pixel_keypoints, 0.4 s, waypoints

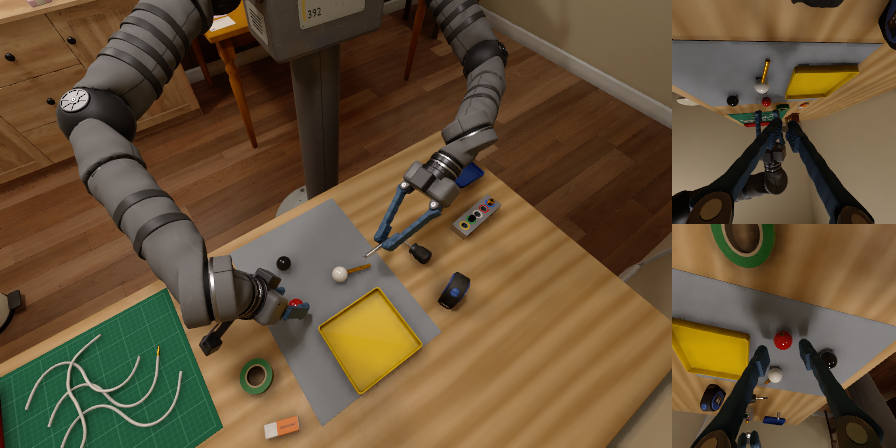R -94 158 620, 26 30 92, -83 -42 37, 48. L 98 33 610, -60 79 15, 57 55 -61, 7. Camera 1475, 0 -52 -86

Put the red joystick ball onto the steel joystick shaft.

R431617563471632553446607552 L587451500552528503545519496
